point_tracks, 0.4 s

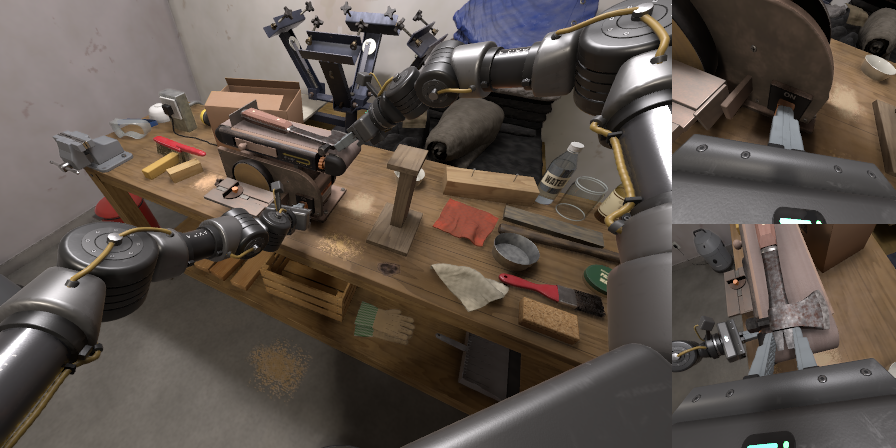R 19 -203 718, -61 25 75, 50 -62 61, 25. L -104 -48 836, 20 -30 93, 97 16 -16, 0. Camera 630, 0 -70 -71
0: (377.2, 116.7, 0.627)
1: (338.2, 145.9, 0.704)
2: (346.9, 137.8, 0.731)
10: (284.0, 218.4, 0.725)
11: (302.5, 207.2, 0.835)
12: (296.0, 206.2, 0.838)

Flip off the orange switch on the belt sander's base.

0: (377.0, 116.5, 0.630)
1: (338.5, 145.1, 0.708)
2: (346.0, 138.1, 0.732)
10: (282.1, 221.1, 0.715)
11: (301.0, 210.2, 0.826)
12: (294.2, 209.1, 0.829)
